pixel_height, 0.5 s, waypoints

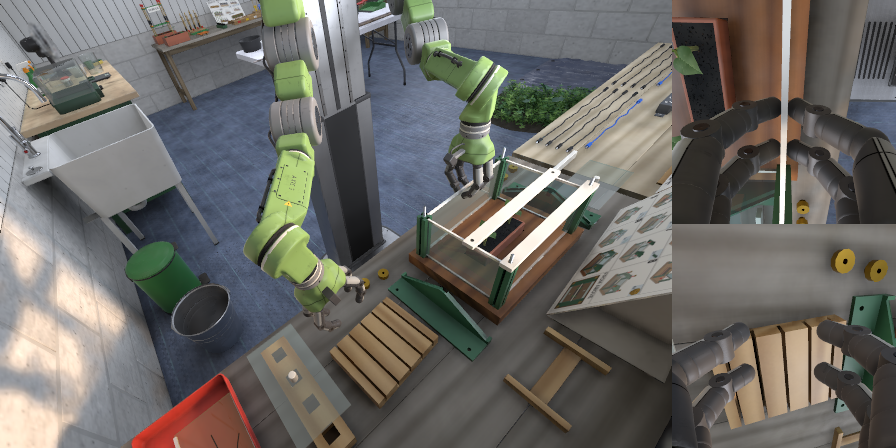R -81 552 347, 23 96 17, 74 -29 61, 49, tips 18 -33 147, 18 32 147, -18 32 146, -18 -32 147. L 240 509 614, 1 100 -1, -61 1 79, 2, tips 18 9 146, 18 -9 147, -18 -9 146, -18 9 146. Base. Camera 661, -11 68 73, 99 17 0

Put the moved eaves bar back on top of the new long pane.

R341304110500500500501t500500500i500500500m500500500r500500500 L465188152500500500512t500507500i500494500m500494500r500506500 B500500500
